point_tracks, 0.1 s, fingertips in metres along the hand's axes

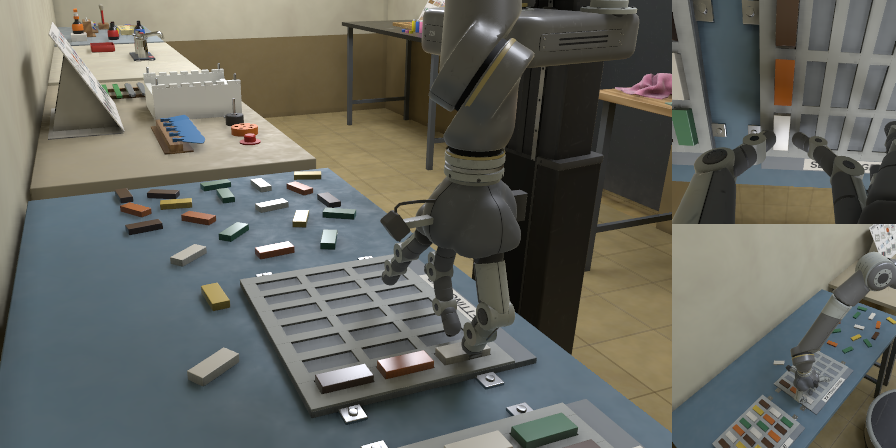R 142 115 729, 1 93 37, -36 -34 87, 21, tips 0 -23 176, 30 124 157, 0 21 178, -30 124 157. Base. Camera 419, 0 -93 -37
0: (468.7, 226.0, 0.685)
1: (471.4, 334.5, 0.711)
2: (452.1, 317.2, 0.747)
3 thumb: (0.000, -0.023, 0.176)
4 index: (0.030, 0.124, 0.157)
5 middle: (0.000, 0.021, 0.178)
6 ring: (-0.030, 0.124, 0.157)
base: (0.000, 0.000, 0.000)

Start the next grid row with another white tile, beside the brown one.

0: (463.1, 213.0, 0.679)
1: (467.1, 322.8, 0.706)
2: (446.0, 305.9, 0.741)
3 thumb: (0.000, -0.024, 0.176)
5 middle: (0.000, 0.022, 0.178)
